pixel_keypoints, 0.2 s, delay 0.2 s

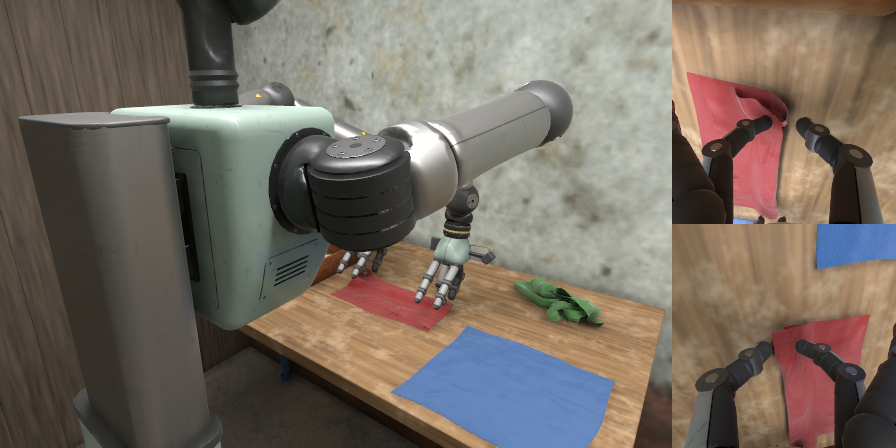R 264 170 997, -7 97 21, -65 11 -75, 24, tips 0 -22 145, 23 102 129, 0 20 146, -23 103 129. L 94 120 1144, -7 97 22, 64 -13 75, 24, tips 0 22 145, 23 -103 129, 0 -20 146, -23 -103 129. Base. Camera 520, -2 -95 -32

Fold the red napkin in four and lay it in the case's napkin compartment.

R621521508618590510609597505t500500500i500500500m500500500r500501499 L540491505540552503532556508t500500500i500500500m500500500r500500500 B500500500
